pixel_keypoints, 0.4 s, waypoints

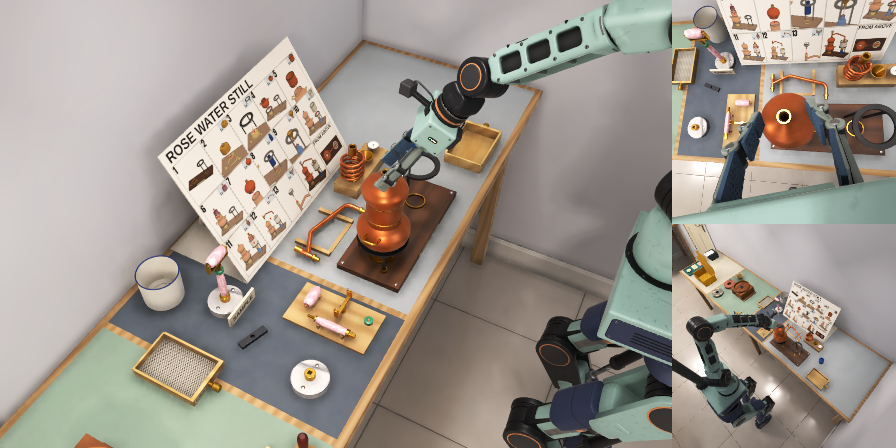R 103 -107 1317, -51 48 71, 23 -72 65, 64. Base. Camera 1167, -1 -68 -74

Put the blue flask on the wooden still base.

R596349488554426489562383489 B500500500
